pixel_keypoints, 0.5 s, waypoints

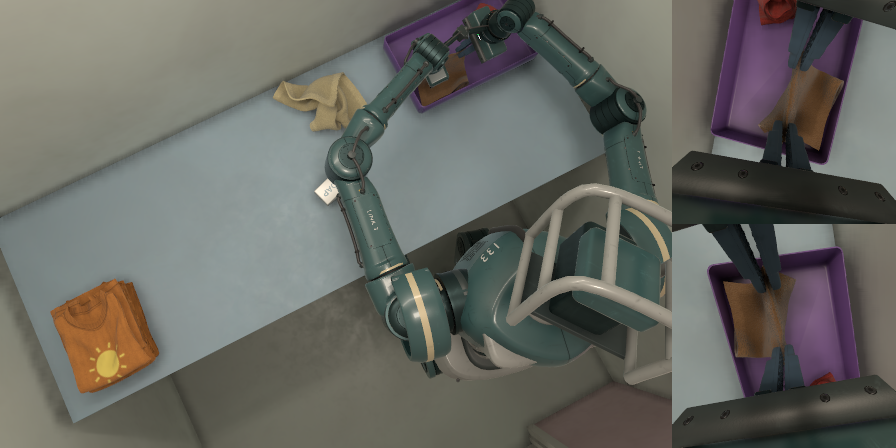R 318 -435 1232, -29 4 96, -44 -89 -10, 5. L 233 -393 1224, 17 -18 97, 44 90 9, 7. Base. Camera 2061, 0 -13 -99

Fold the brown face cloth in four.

R651200503625239503620222502 L590243503592258502588248503 B500500500
